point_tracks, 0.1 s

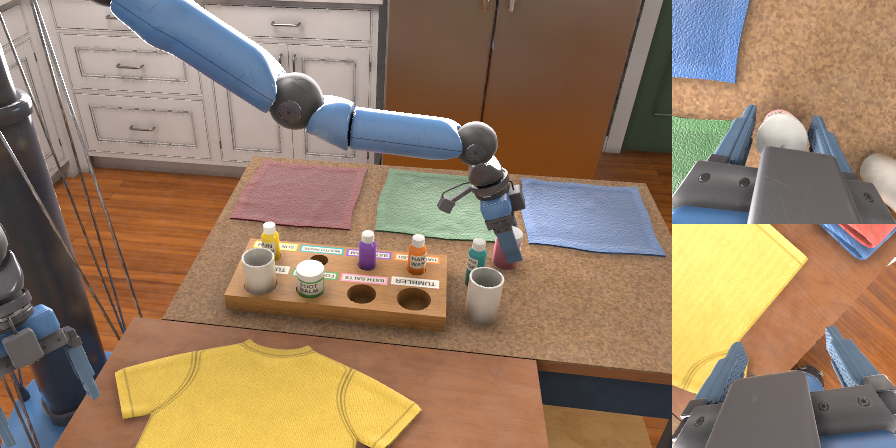R -355 231 767, 29 92 25, -74 39 -55, 94. L 333 38 1166, 42 79 45, -20 56 -80, 63. Base. Camera 1541, -1 -82 -57
0: (7.6, 323.9, 0.737)
1: (92.8, 384.7, 0.799)
2: (1.2, 435.6, 0.736)
10: (492.4, 191.3, 1.112)
11: (512.5, 256.3, 1.133)
12: (511.1, 230.6, 1.199)
base: (0.000, 0.000, 0.000)

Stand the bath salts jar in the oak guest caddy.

0: (7.6, 324.0, 0.737)
1: (92.8, 384.8, 0.799)
2: (1.3, 435.7, 0.736)
10: (491.9, 191.7, 1.112)
11: (512.1, 256.4, 1.133)
12: (510.7, 231.2, 1.199)
base: (0.000, 0.000, -0.001)
